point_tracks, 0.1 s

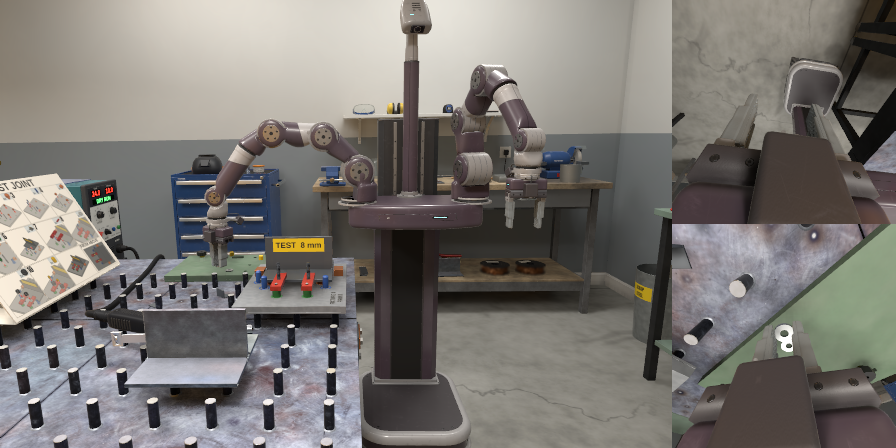R -391 128 1523, -1 98 20, -85 -11 51, 23. L 515 -2 1250, 1 98 20, -100 0 6, 65. Base. Camera 481, -2 -98 -19
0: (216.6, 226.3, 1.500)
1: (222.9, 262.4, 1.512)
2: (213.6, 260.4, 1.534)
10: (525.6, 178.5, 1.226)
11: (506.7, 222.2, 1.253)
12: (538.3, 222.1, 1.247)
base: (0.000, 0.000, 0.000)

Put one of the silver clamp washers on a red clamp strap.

0: (222.2, 223.7, 1.454)
1: (227.9, 260.7, 1.468)
2: (220.3, 259.3, 1.485)
10: (525.6, 178.5, 1.225)
11: (506.7, 222.1, 1.252)
12: (538.3, 222.2, 1.247)
